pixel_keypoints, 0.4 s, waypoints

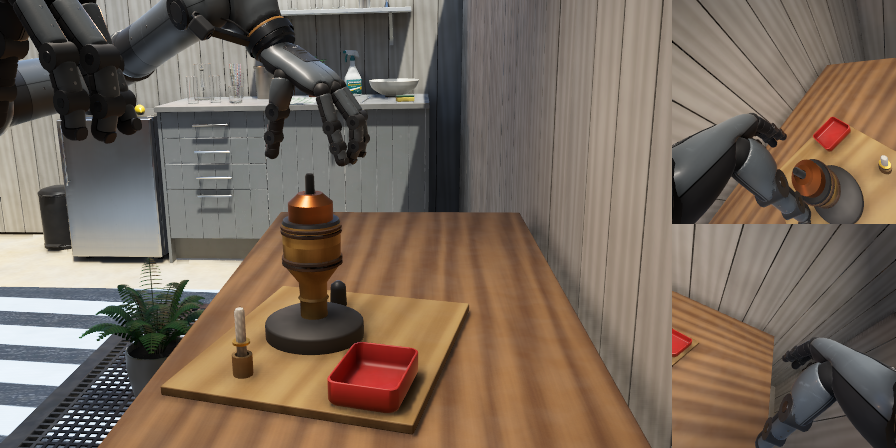R -198 -76 498, 2 97 25, 89 10 -45, 96, tips 17 -13 122, 29 106 123, 6 107 125, -18 107 121. L -34 -93 906, 3 97 25, -87 -10 48, 93, tips 17 8 123, 29 -101 125, 6 -102 125, -18 -102 121. Base. Camera 398, -2 -97 -25

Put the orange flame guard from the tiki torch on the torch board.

R192101499159332499277338499t500500500 L469290510443429503504436516t500486500i499511499m500512500r501512500 B500500500
